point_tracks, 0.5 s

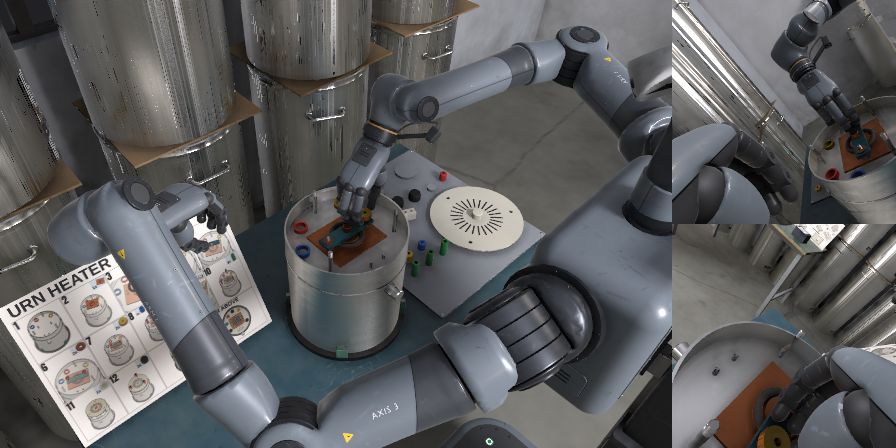R 53 -25 1055, 0 71 71, -63 55 -55, 30, tips 17 23 123, 26 70 124, 6 70 124, -13 40 66. L -197 17 860, 18 46 87, -49 81 -33, 20, tips 17 -29 123, 25 -65 125, 6 -65 124, -14 -66 121. Base. Camera 991, 0 -71 -70
0: (365.2, 160.0, 0.970)
1: (370.5, 202.7, 1.068)
2: (354.6, 216.8, 1.041)
3: (0.017, 0.023, 0.123)
4: (0.026, 0.070, 0.124)
5: (0.006, 0.070, 0.124)
6: (-0.013, 0.040, 0.066)
10: (175.1, 194.9, 0.755)
11: (200.9, 244.1, 0.853)
12: (215.3, 223.3, 0.866)
13: (0.017, -0.029, 0.123)
14: (0.025, -0.065, 0.125)
15: (0.006, -0.065, 0.124)
16: (-0.014, -0.066, 0.121)
base: (0.000, 0.000, 0.000)

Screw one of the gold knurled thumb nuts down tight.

0: (365.2, 160.2, 0.968)
1: (362.0, 205.7, 1.062)
2: (363.5, 214.5, 1.044)
3: (0.017, 0.030, 0.123)
4: (0.025, 0.065, 0.124)
5: (0.006, 0.064, 0.124)
6: (-0.013, 0.040, 0.067)
10: (174.9, 195.1, 0.756)
11: (200.6, 244.4, 0.854)
12: (215.2, 223.4, 0.867)
13: (0.017, -0.028, 0.124)
16: (-0.015, -0.065, 0.121)
